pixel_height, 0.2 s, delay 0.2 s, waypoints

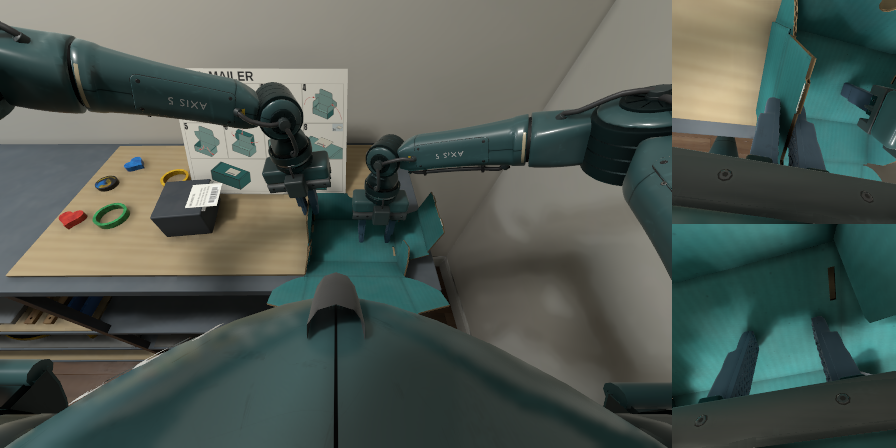R 90 486 345, 0 99 -15, 100 0 -2, 50. L -53 388 348, 14 99 1, 99 -14 0, 10. Base. Head 0 52. Camera 511, 0 79 62, 100 0 0

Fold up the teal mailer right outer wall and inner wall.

R373239012499500501500 L311207122499500500499 B500500500 E499499
